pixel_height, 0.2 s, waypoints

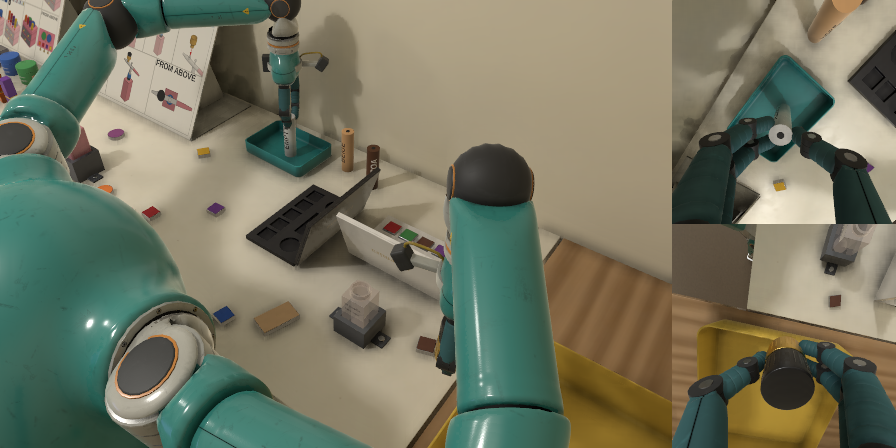R 131 555 412, -1 100 0, 38 0 93, 31, tips 0 -24 145, 12 24 146, -12 24 146. L -102 634 1042, -1 100 0, -5 0 -100, 15, tips 0 15 145, 12 -18 147, -12 -16 147. Base. Camera 731, -1 66 75, 100 1 0

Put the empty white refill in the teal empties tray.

R454346177500500500486t500529487i500475490m500475490 L287116097500500500486t500501500i500501500m500501500 B500500500
